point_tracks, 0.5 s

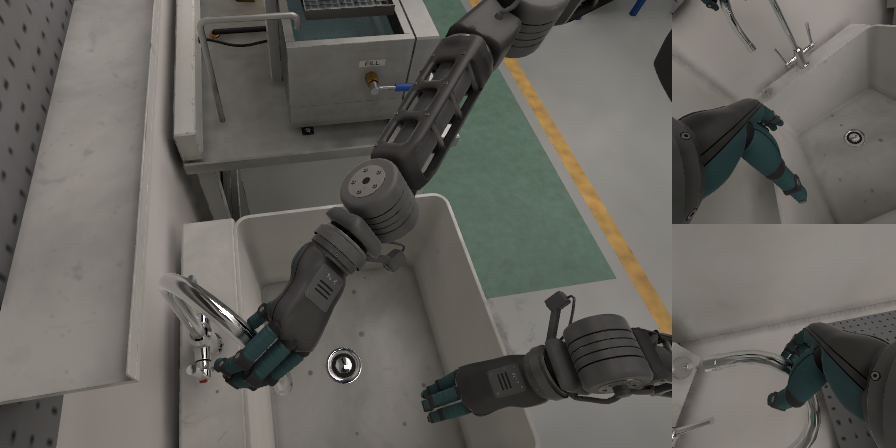R -98 139 492, -77 48 42, -6 60 -80, 60, tips 15 9 124, 21 84 125, 4 84 125, -12 85 122. L 196 254 659, -4 53 85, 98 -12 13, 96, tips 15 12 123, 21 -106 124, 4 -106 125, -13 -107 122. Camera 1667, 4 -53 -85
0: (330.2, 303.8, 0.443)
1: (255.9, 318.9, 0.524)
2: (240.4, 377.4, 0.460)
3: (0.015, 0.009, 0.124)
4: (0.021, 0.084, 0.125)
5: (0.004, 0.084, 0.125)
6: (-0.012, 0.085, 0.122)
10: (491.8, 371.1, 0.558)
11: (499.9, 383.7, 0.667)
12: (427.5, 397.1, 0.652)
13: (0.015, 0.012, 0.123)
14: (0.021, -0.106, 0.124)
15: (0.004, -0.106, 0.125)
16: (-0.013, -0.107, 0.122)

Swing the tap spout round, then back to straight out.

0: (347.6, 236.2, 0.493)
1: (273.2, 263.1, 0.568)
2: (274.1, 314.0, 0.510)
3: (0.015, 0.010, 0.124)
5: (0.004, 0.085, 0.125)
10: (491.7, 370.8, 0.558)
11: (499.8, 383.5, 0.667)
12: (427.5, 396.8, 0.652)
